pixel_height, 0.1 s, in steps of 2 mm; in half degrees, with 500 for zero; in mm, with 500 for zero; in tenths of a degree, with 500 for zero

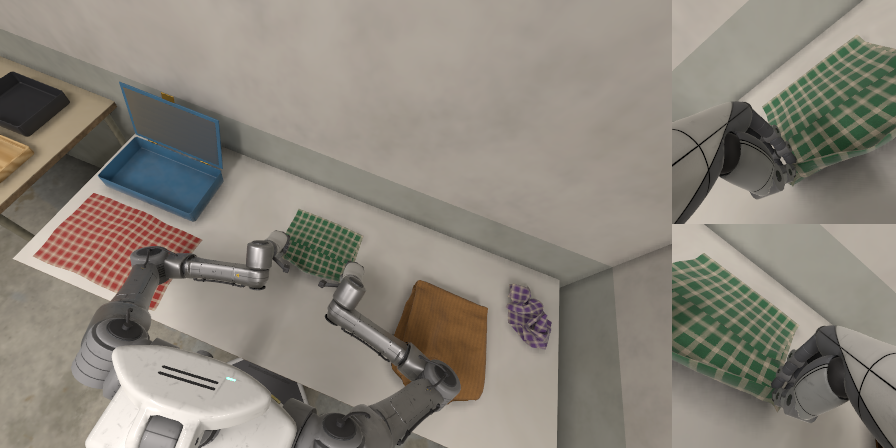R 187 1114 370, -1 100 -1, 36 2 93, 0, tips 18 48 132, 25 61 135, 7 59 134, -11 56 131. L -53 1114 464, -1 100 -1, -36 -1 -93, 0, tips 18 -48 132, 25 -62 135, 6 -59 134, -11 -56 131. Base. Camera 1982, 12 87 47, 99 -14 0

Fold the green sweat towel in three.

R346274441499500500500t501512495i498490497m500496498r500500500 L282247441499500501501t500488495i498511496m500503499r500500500 B500500500
